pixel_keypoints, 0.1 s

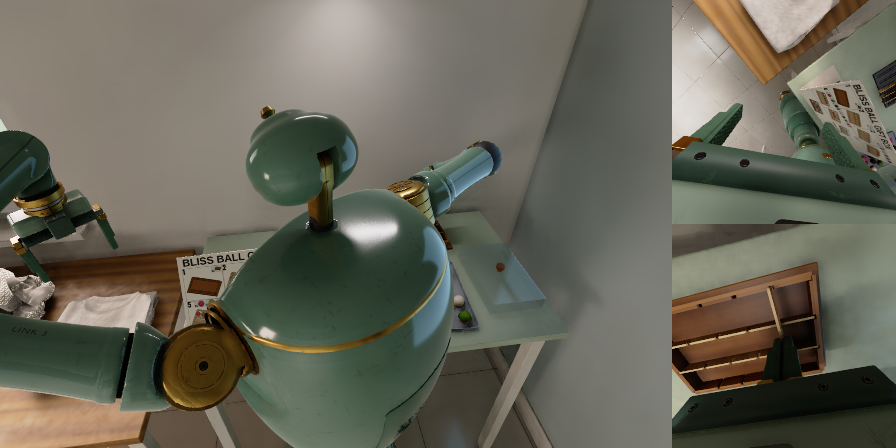R 342 3 1350, 4 80 60, 99 -12 10, 2. L -487 64 698, 3 79 61, 69 -46 56, 110. Base. Camera 891, -3 -79 -61

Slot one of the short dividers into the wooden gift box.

R595461503590501503592501502 L212471500
